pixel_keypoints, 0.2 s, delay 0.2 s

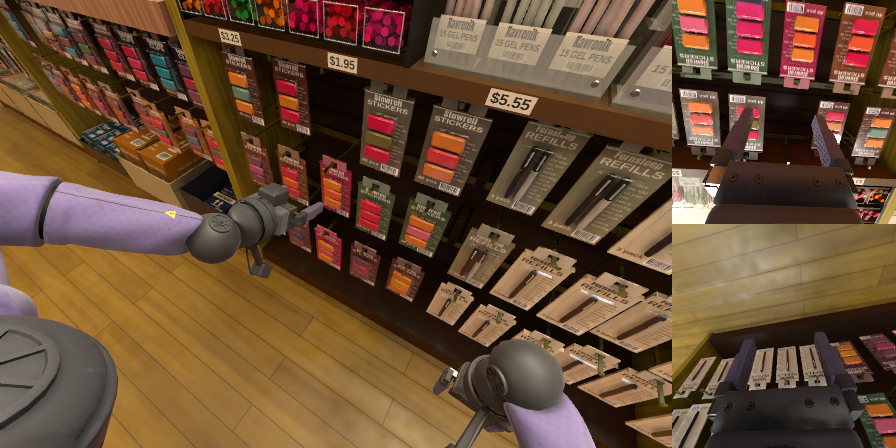R 191 268 418, 0 66 75, -80 -44 40, 68. L -65 -43 498, 50 -34 80, -84 -42 35, 68. Camera 934, 0 -66 -75

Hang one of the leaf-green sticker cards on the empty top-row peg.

R661740500 L464517636484452579523476580
